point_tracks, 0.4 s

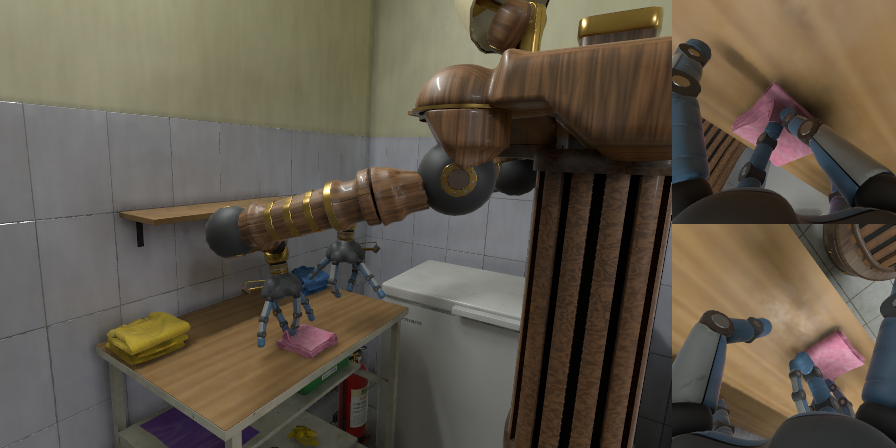R 28 228 1357, -3 98 17, -57 13 -81, 50, tips 0 -35 179, 146 0 158, 0 35 179, -146 0 157. L -150 329 1236, 15 99 5, -80 9 59, 1, tips 0 7 182, 115 0 177, 0 -14 182, -116 0 177. Base. Camera 592, 3 -98 -17
0: (344.2, 255.2, 1.337)
1: (348.7, 286.4, 1.386)
2: (337.4, 291.7, 1.329)
3: (0.000, -0.035, 0.179)
4: (0.146, 0.000, 0.158)
5: (0.000, 0.035, 0.179)
6: (-0.146, 0.000, 0.157)
10: (281.4, 290.5, 1.230)
11: (284.8, 327.7, 1.242)
12: (289.8, 328.1, 1.230)
13: (0.000, 0.007, 0.182)
14: (0.115, 0.000, 0.177)
15: (0.000, -0.014, 0.182)
16: (-0.116, 0.000, 0.177)
base: (0.000, 0.000, 0.000)

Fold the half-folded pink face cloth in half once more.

0: (344.2, 255.2, 1.337)
1: (348.8, 286.3, 1.386)
2: (337.4, 291.7, 1.329)
6: (-0.147, 0.000, 0.156)
10: (279.2, 291.0, 1.224)
11: (282.8, 328.3, 1.236)
12: (287.5, 328.8, 1.224)
13: (0.000, -0.007, 0.175)
14: (0.116, 0.000, 0.177)
15: (0.000, 0.006, 0.171)
